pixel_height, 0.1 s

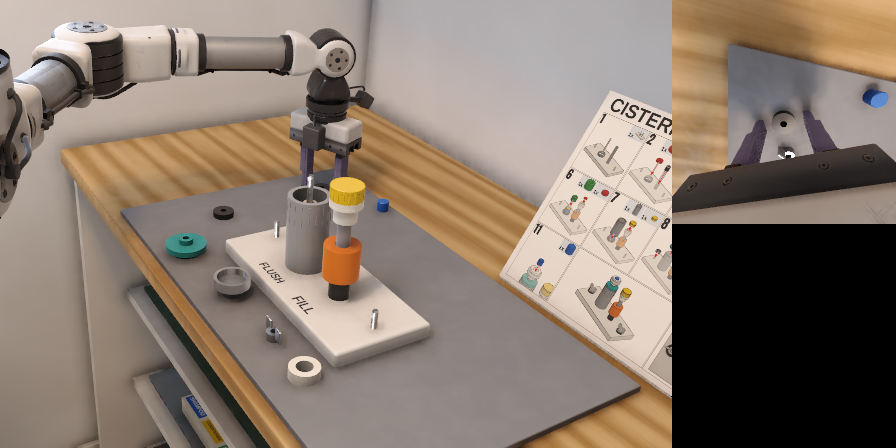R 16 570 1211, 0 100 0, 84 0 -55, 52. Base. Camera 595, 3 47 88, 100 -7 0

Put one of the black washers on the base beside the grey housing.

R322183025500500500475 B500500500
